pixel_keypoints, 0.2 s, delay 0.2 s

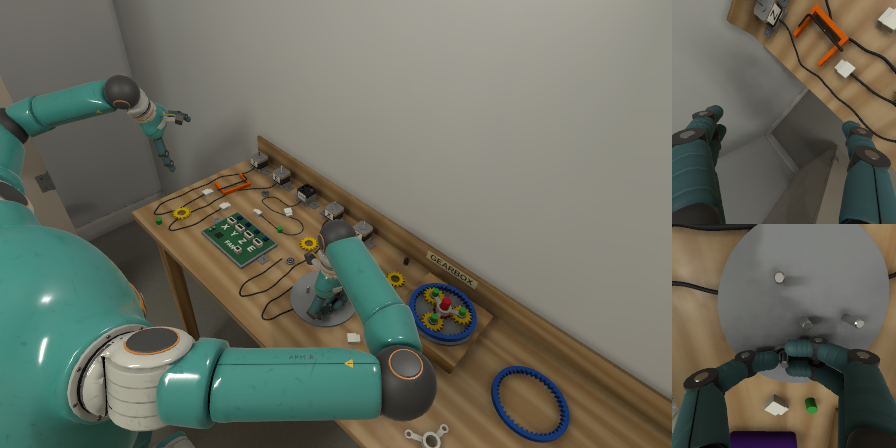R -16 194 924, -8 71 70, 68 -47 56, 5, tips 0 -13 126, 12 9 127, -12 8 127. L -438 -227 1120, 14 28 95, -12 96 -26, 126, tips 0 75 145, 12 -74 147, -12 -74 147. Base. Camera 782, 9 -73 -68

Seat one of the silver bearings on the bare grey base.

R496576497487632494497619498t500498503i500504503m500505503 L318342501337412501348341501 B500500500
